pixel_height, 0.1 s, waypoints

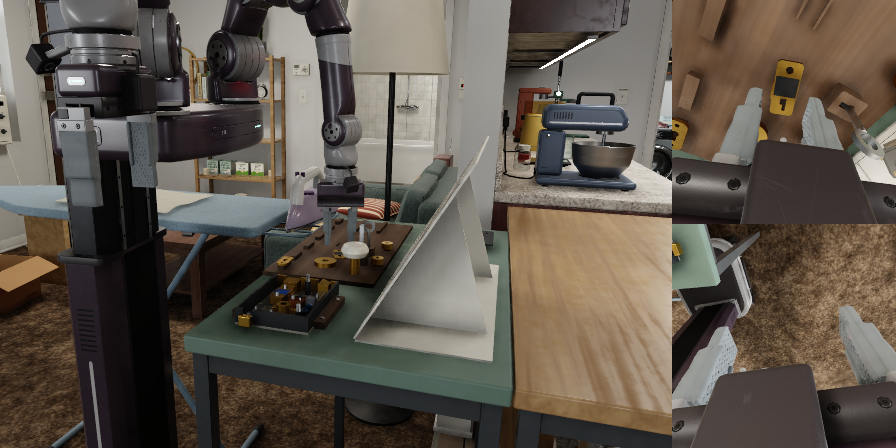R -233 104 565, 1 100 1, -20 1 -98, 94. L 11 306 1070, -1 100 1, 100 1 4, 38. Base. Camera 352, 0 25 97, 100 -1 0

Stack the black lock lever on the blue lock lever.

R117184248499500501500 L338245031 B501500500
